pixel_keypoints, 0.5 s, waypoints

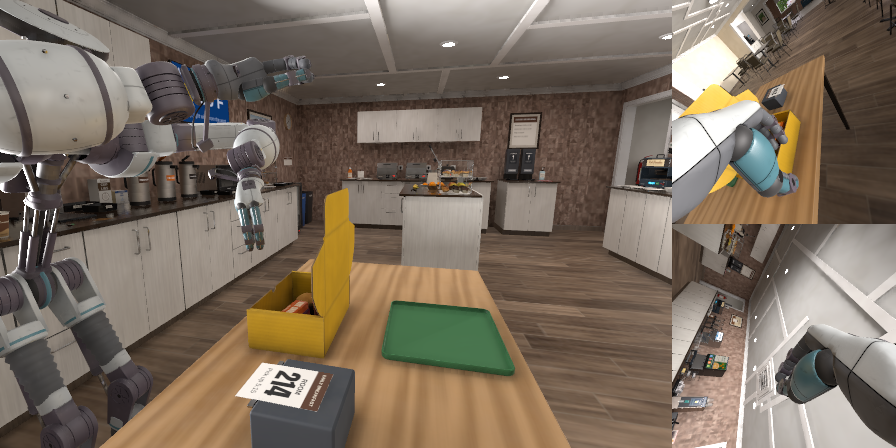R -64 -287 641, 98 -5 -20, 14 -59 79, 0, tips 21 50 153, 30 65 155, 6 64 154. L -221 44 877, 10 99 14, -31 -10 94, 58, tips 22 -19 154, 30 -97 154, 6 -97 155. Base. Camera 379, 0 -98 -19

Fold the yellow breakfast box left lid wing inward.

R416281465469315473474304458t501503500i499497499m500500500 L409456500415520504417527496t499501500i500500500m500500500 B501500500
